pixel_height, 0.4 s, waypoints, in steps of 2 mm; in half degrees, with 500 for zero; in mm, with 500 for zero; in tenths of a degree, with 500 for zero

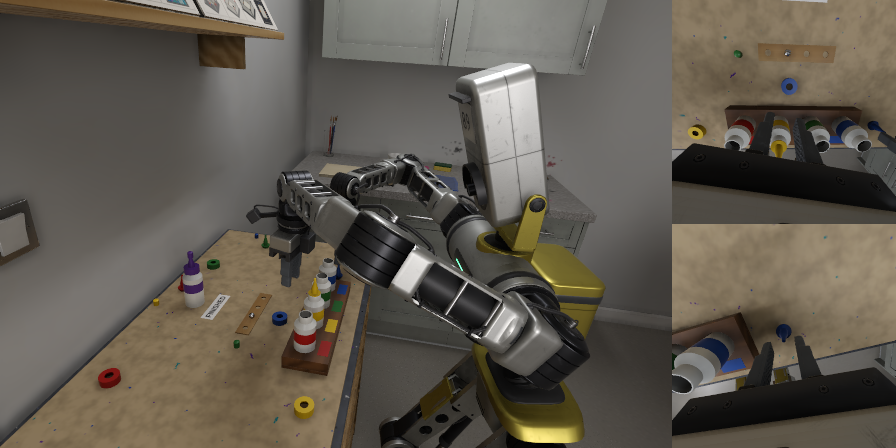R 43 523 958, 0 100 0, 22 0 97, 30. L -71 452 728, -4 100 5, 37 -3 93, 28. Base. Camera 1481, 2 40 91, 100 -6 0

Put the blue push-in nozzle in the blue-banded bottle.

R339256479500500500500 L250304465506548514500
